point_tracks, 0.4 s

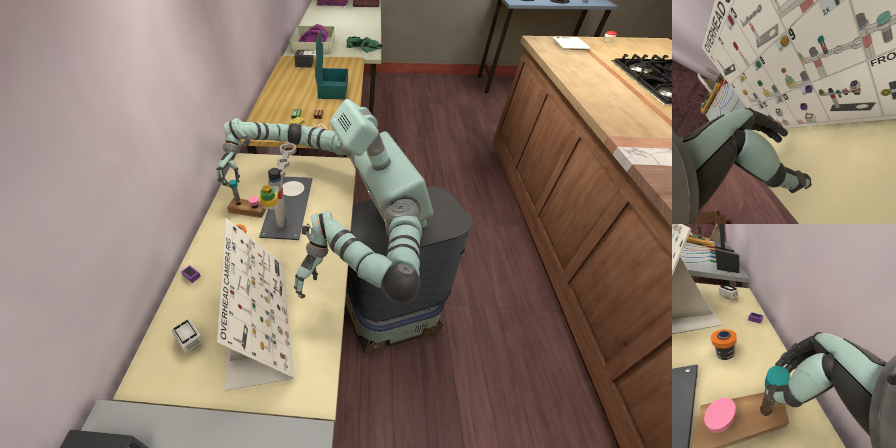R -403 -164 1397, 32 89 32, -78 44 -44, 25, tips 13 20 104, 18 57 105, 3 58 105. L -86 188 1097, 8 73 67, 56 -59 58, 59, tips 13 -3 105, 18 -75 105, 3 -75 106. Base. Camera 1762, -1 -71 -70
0: (218.4, 151.5, 1.358)
1: (236.7, 178.7, 1.407)
2: (226.2, 183.2, 1.387)
3: (0.013, 0.020, 0.104)
4: (0.018, 0.057, 0.105)
5: (0.003, 0.058, 0.105)
10: (301.5, 258.1, 1.016)
11: (314.6, 275.6, 1.120)
12: (299.0, 293.4, 1.074)
13: (0.013, -0.003, 0.105)
14: (0.018, -0.075, 0.105)
15: (0.003, -0.075, 0.106)
base: (0.000, 0.000, 0.000)

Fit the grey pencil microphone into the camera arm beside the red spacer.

0: (225.6, 134.5, 1.303)
1: (242.0, 164.6, 1.347)
2: (234.4, 167.4, 1.335)
3: (0.014, 0.031, 0.101)
4: (0.017, 0.049, 0.103)
5: (0.003, 0.055, 0.104)
10: (301.4, 258.1, 1.016)
11: (314.7, 275.6, 1.120)
12: (298.9, 293.5, 1.074)
